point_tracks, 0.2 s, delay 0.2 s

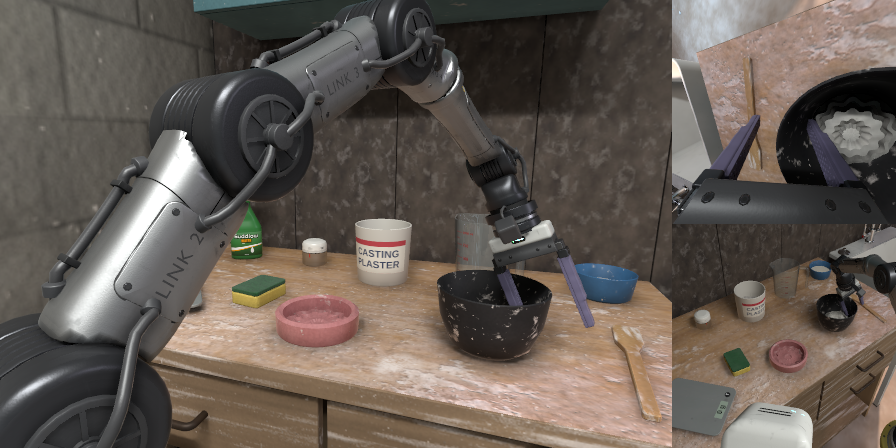R 306 137 597, 36 93 -5, -76 32 56, 68. Camera 1161, 0 -98 -20
0: (521.9, 241.1, 0.603)
1: (589.2, 315.4, 0.573)
2: (522.9, 327.5, 0.622)

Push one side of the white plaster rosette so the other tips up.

0: (495.1, 210.6, 0.616)
1: (559.4, 281.7, 0.586)
2: (496.6, 296.2, 0.635)
